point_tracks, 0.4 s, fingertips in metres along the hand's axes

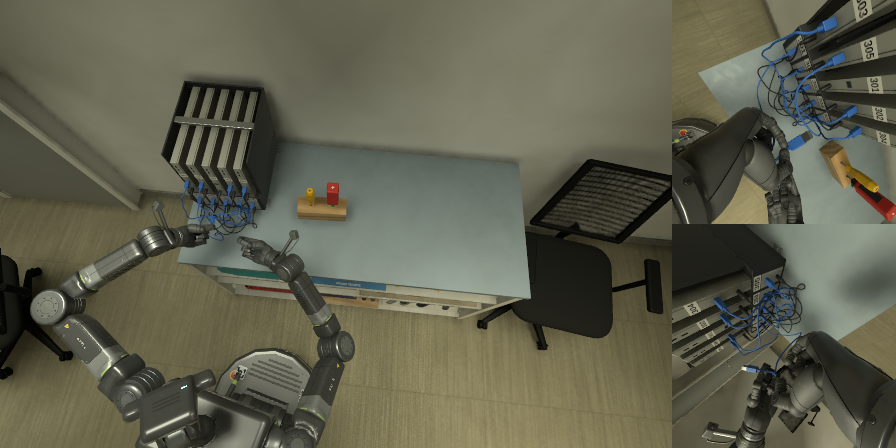R -332 47 1207, -92 -37 -15, -14 -4 99, 12, tips 17 28 107, 17 66 108, 6 43 75, -10 40 66, -21 39 59. L -407 9 1222, 87 -15 47, 47 -4 -88, 0, tips 17 -37 107, 20 -51 108, 7 -46 62, -10 -43 56, -22 -41 51. Base. Camera 1354, 1 -36 -93
0: (269.6, 249.9, 1.225)
1: (235.2, 237.3, 1.191)
2: (236.5, 236.5, 1.223)
3 thumb: (0.017, 0.028, 0.107)
4 index: (0.017, 0.066, 0.108)
5 middle: (0.006, 0.043, 0.075)
6 ring: (-0.010, 0.040, 0.066)
7 little: (-0.021, 0.039, 0.059)
10: (177.1, 231.6, 1.165)
11: (215.6, 225.6, 1.213)
12: (214.6, 225.9, 1.231)
13 thumb: (0.017, -0.037, 0.107)
14 index: (0.020, -0.051, 0.108)
15 middle: (0.007, -0.046, 0.062)
16 ring: (-0.010, -0.043, 0.056)
17 little: (-0.022, -0.041, 0.051)
base: (0.000, 0.000, 0.000)

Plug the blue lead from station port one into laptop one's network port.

0: (269.5, 249.9, 1.225)
1: (235.1, 237.3, 1.191)
2: (236.4, 236.5, 1.223)
3 thumb: (0.017, 0.027, 0.107)
4 index: (0.017, 0.066, 0.107)
5 middle: (0.006, 0.043, 0.076)
10: (179.0, 218.1, 1.144)
11: (212.0, 215.9, 1.240)
12: (208.2, 216.1, 1.251)
13 thumb: (0.019, -0.050, 0.099)
14 index: (0.022, -0.040, 0.100)
16 ring: (-0.010, -0.043, 0.055)
